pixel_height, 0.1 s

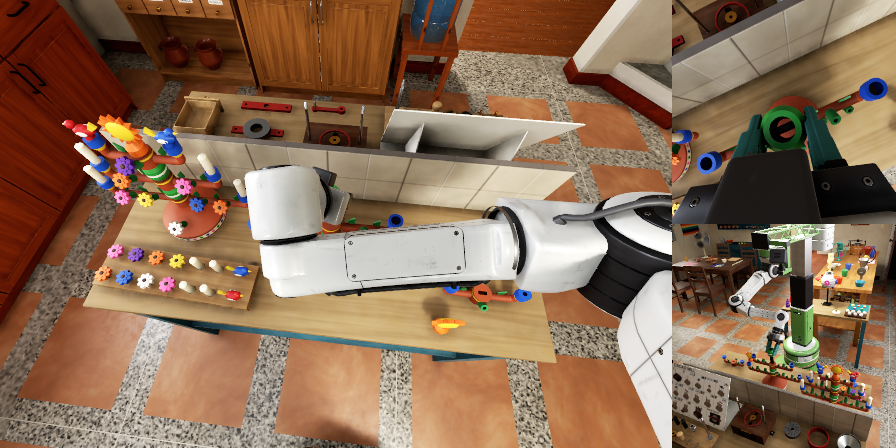R -10 444 279, 21 82 53, 93 0 -36, 44. Base. Head 20 63. Camera 721, 0 89 45, 100 0 0

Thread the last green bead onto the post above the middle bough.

R330208237500500500488
